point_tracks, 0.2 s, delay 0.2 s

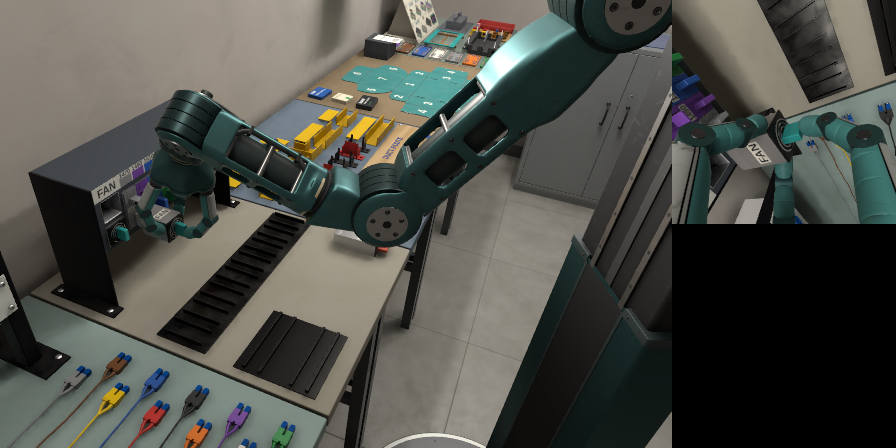R -252 -1 807, -30 72 63, 12 68 -72, 35, tips 0 -27 152, 21 12 151, -23 13 152. Base. Camera 684, 7 -81 -58
0: (184.2, 161.9, 0.732)
1: (177.2, 210.6, 0.827)
2: (173.6, 234.4, 0.787)
3: (0.000, -0.027, 0.152)
4: (0.021, 0.012, 0.151)
5: (-0.023, 0.013, 0.152)
base: (0.000, 0.000, 0.000)

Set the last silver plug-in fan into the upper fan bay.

0: (156.3, 153.2, 0.732)
1: (151.3, 205.9, 0.821)
2: (147.8, 223.0, 0.792)
3: (0.000, -0.002, 0.139)
4: (-0.006, -0.004, 0.134)
5: (0.007, -0.007, 0.132)
